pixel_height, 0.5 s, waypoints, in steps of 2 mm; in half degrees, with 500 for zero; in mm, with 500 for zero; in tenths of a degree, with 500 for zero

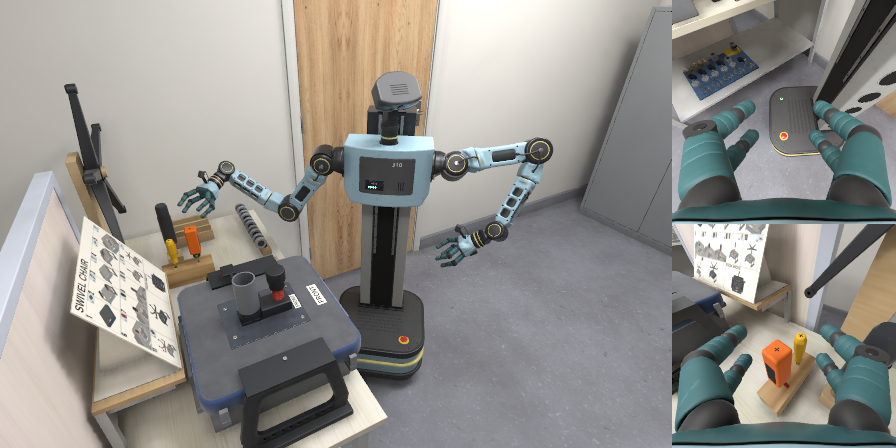R -557 701 1261, -42 32 -85, -90 1 44, 76, tips 18 -46 131, 19 46 131, -19 46 131, -19 -46 131. L 392 887 1194, -78 60 19, 24 0 97, 59, tips 19 38 131, 19 -37 131, -19 -37 131, -19 37 131. Base. Camera 1635, -1 52 85, 100 2 0

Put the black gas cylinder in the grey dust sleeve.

R178211437499535501499t500500500i500501500m500501500r500500500 L441254374500500500501t500500500i500499500m500500500r500500500 B500500500
